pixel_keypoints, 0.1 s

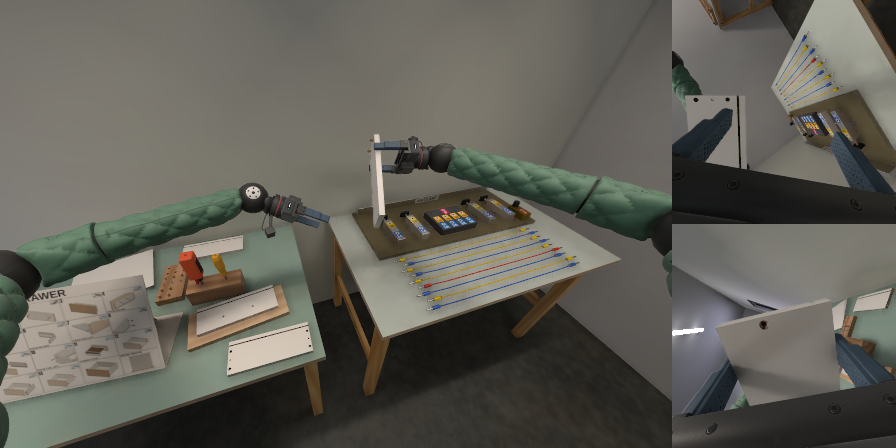R 121 -204 732, -100 0 1, 0 35 94, 100. L -49 -7 733, 91 32 26, -31 14 94, 110. Base. Camera 800, 0 -78 -63

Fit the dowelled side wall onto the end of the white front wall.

R576401500541382507535416494 L436487503465513515478513522 B500500500
